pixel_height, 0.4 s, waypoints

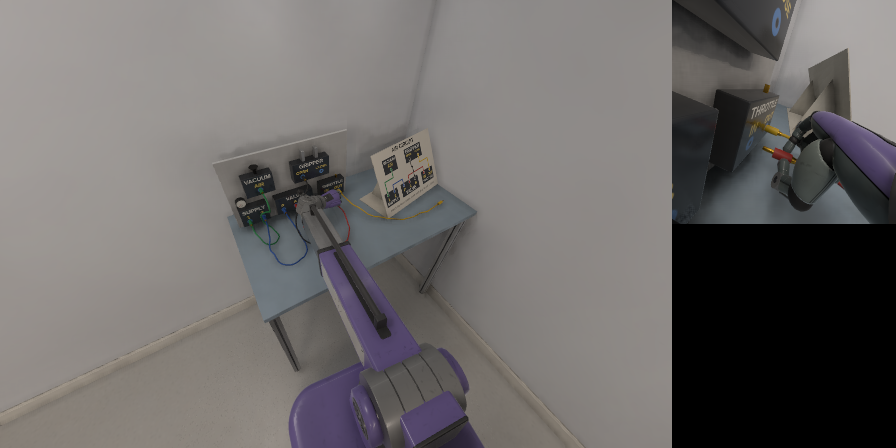R -14 730 858, 12 83 54, 80 -41 45, 0, tips 17 36 104, 19 59 104, 7 33 70, -8 29 64, -17 31 56. Base. Camera 775, 0 72 69, 100 0 0

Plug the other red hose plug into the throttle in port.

R330198047493505496500t500505496i502492495m500500500r499500498l501500501 B500500500
